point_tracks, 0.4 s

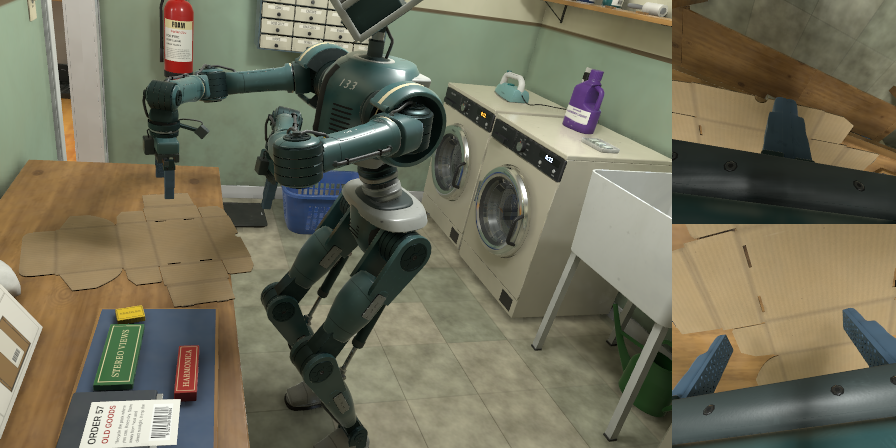R -405 -97 1260, -14 88 46, 43 47 -77, 110. L -169 -50 1298, -27 88 38, 41 47 -78, 0. Base. Camera 1463, 14 -88 -45
0: (163.2, 133.3, 1.204)
1: (158.9, 170.8, 1.310)
2: (168.7, 193.7, 1.210)
10: (276.8, 156.6, 1.252)
11: (267.0, 204.4, 1.290)
12: (264.4, 200.8, 1.306)
base: (0.000, 0.000, 0.000)

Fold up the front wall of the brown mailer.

0: (162.3, 143.7, 1.213)
1: (158.1, 180.2, 1.318)
2: (167.9, 203.6, 1.218)
10: (276.4, 166.5, 1.261)
11: (263.6, 213.4, 1.295)
12: (261.0, 209.7, 1.311)
